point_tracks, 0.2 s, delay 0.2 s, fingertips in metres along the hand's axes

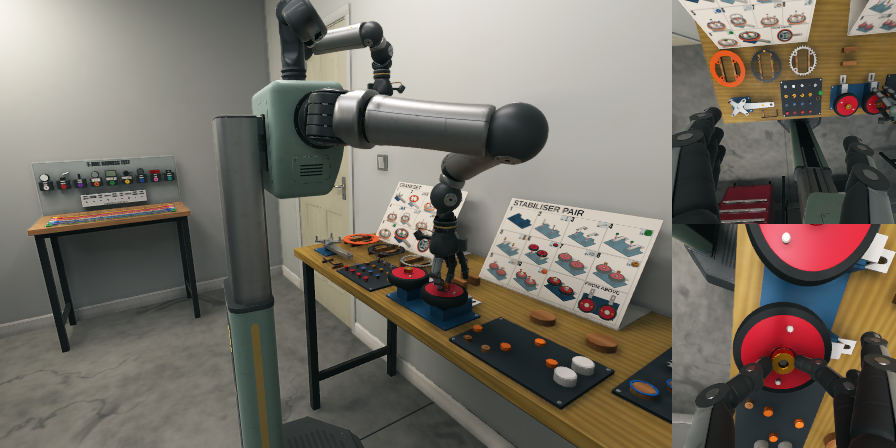R 291 156 970, 7 96 28, 70 -24 67, 20, tips 0 -20 144, 23 86 142, 0 17 146, -23 78 145. L 165 -366 1303, 3 97 24, 36 22 -91, 126, tips 0 76 145, 23 -74 147, 0 -74 147, -23 -74 147. Base. Camera 495, -3 -97 -24
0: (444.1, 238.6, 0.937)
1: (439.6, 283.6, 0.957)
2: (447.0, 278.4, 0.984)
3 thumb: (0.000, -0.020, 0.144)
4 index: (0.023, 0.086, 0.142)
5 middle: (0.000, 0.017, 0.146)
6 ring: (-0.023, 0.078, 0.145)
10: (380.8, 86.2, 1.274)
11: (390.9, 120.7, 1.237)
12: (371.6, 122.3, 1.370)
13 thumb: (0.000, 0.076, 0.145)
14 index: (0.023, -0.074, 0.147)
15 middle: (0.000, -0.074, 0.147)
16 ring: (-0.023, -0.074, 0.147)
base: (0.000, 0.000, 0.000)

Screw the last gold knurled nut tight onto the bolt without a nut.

0: (443.0, 238.3, 0.940)
1: (436.5, 282.6, 0.964)
2: (450.3, 279.3, 0.976)
3 thumb: (0.000, -0.021, 0.144)
4 index: (0.023, 0.087, 0.141)
5 middle: (0.000, 0.019, 0.146)
10: (380.8, 86.2, 1.274)
11: (390.8, 120.7, 1.237)
12: (371.6, 122.3, 1.370)
